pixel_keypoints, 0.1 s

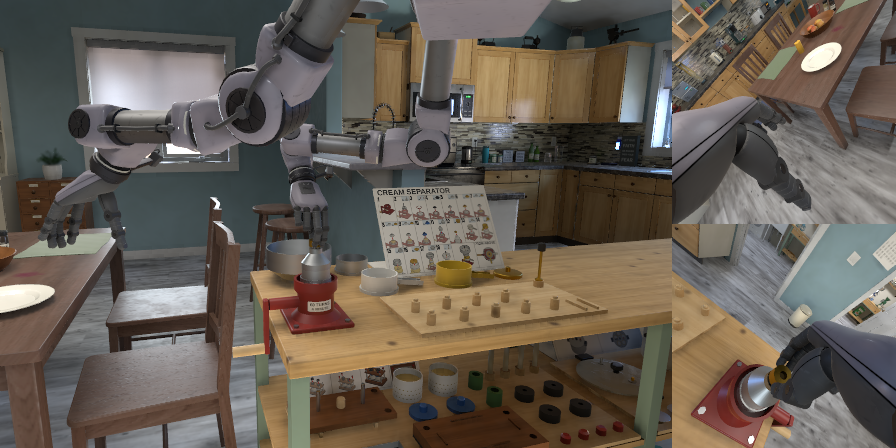R -46 36 1091, 0 98 19, 34 18 -92, 23, tips 15 28 124, 22 66 125, 5 67 125, -11 40 59, -27 38 54. L -443 32 852, -1 98 19, 97 5 -22, 96, tips 15 12 123, 26 -105 124, 5 -106 125, -16 -106 122, -40 -102 103. Base. Camera 1241, 0 -98 -19

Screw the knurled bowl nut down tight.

R479446500479519495480524506t502509498i500495499m500495499r500501497l500501499 L252426500 B500500500
